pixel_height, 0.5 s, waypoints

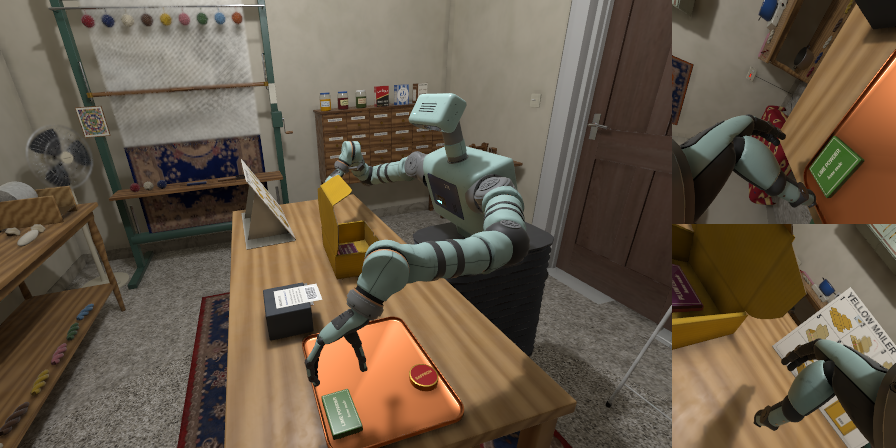R -37 440 1308, 0 100 -1, -89 -1 -46, 67, tips 12 0 104, 18 79 105, 4 80 105. L -22 468 447, 4 97 -26, 96 3 27, 74, tips 12 4 104, 17 -83 105, 3 -82 105. Base. Camera 576, -2 39 92, 100 6 0

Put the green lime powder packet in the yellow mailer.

R332197136500500500501t500500500i500500500m500500500 L339410016500499500499t500500500i500500500m500500500 B500500500
